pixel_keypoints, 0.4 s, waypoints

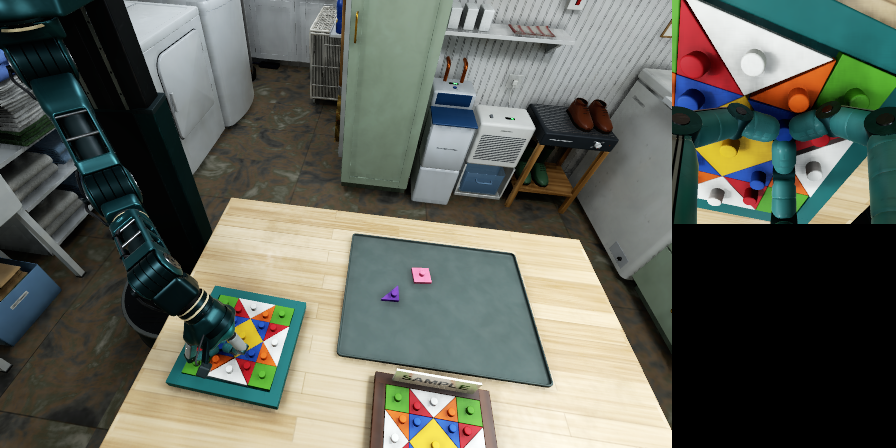R -242 263 708, -4 68 73, -94 -27 21, 9, tips 0 -13 135, 12 7 136, -10 6 136. Base. Camera 732, 4 -69 -73

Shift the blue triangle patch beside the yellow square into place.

R372645496389687498381682495t500508494i488493490m513493489
